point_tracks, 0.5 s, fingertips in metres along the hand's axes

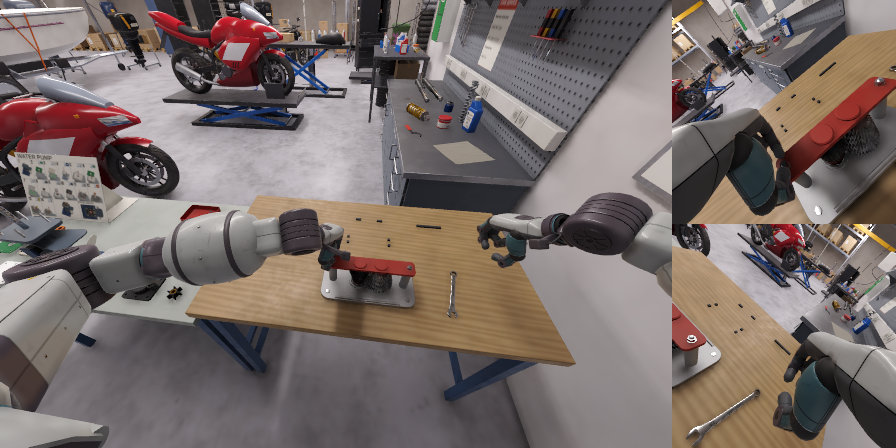R 426 82 619, 1 72 70, -14 -69 71, 8, tips 24 38 133, 26 78 135, 9 54 93. L -13 107 687, 1 72 69, -33 65 -68, 6, tips 24 -39 134, 26 -77 136, 9 -54 92. Base. Camera 670, 0 -72 -70
0: (512.4, 221.1, 0.536)
1: (492.2, 256.6, 0.609)
2: (485.7, 248.6, 0.629)
3 thumb: (0.024, 0.038, 0.133)
4 index: (0.026, 0.078, 0.135)
5 middle: (0.009, 0.054, 0.093)
10: (329.8, 230.5, 0.604)
11: (329.2, 261.2, 0.678)
12: (332.1, 254.7, 0.696)
13 thumb: (0.024, -0.039, 0.134)
14 index: (0.026, -0.077, 0.136)
15 middle: (0.009, -0.054, 0.092)
base: (0.000, 0.000, 0.000)

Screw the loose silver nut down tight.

0: (512.5, 221.0, 0.536)
1: (492.4, 256.5, 0.610)
2: (485.8, 248.4, 0.630)
4 index: (0.026, 0.079, 0.135)
5 middle: (0.009, 0.054, 0.092)
10: (329.9, 231.4, 0.601)
11: (331.9, 261.6, 0.676)
12: (329.3, 255.0, 0.694)
